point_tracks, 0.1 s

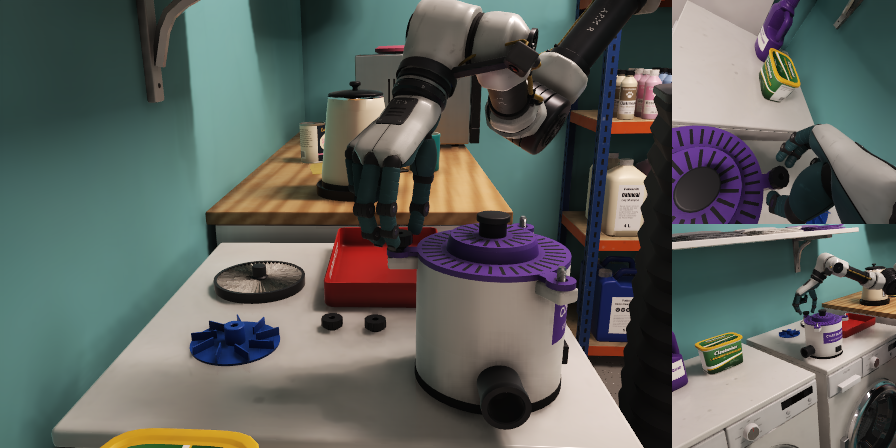R 68 5 619, 3 96 28, -65 23 -72, 38, tips 15 20 124, 24 73 125, 6 73 125, -10 40 64, -21 39 59. Base. Camera 354, -3 -96 -28
0: (399.3, 112.8, 0.585)
1: (414.8, 221.6, 0.639)
2: (383.4, 234.6, 0.598)
3: (0.015, 0.020, 0.124)
4: (0.024, 0.073, 0.125)
5: (0.006, 0.073, 0.125)
6: (-0.010, 0.040, 0.064)
7: (-0.021, 0.039, 0.059)
base: (0.000, 0.000, 0.000)

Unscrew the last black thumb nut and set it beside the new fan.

0: (399.5, 113.7, 0.584)
1: (424.4, 225.4, 0.627)
2: (374.1, 231.9, 0.610)
4: (0.024, 0.072, 0.125)
6: (-0.010, 0.040, 0.066)
7: (-0.021, 0.040, 0.059)
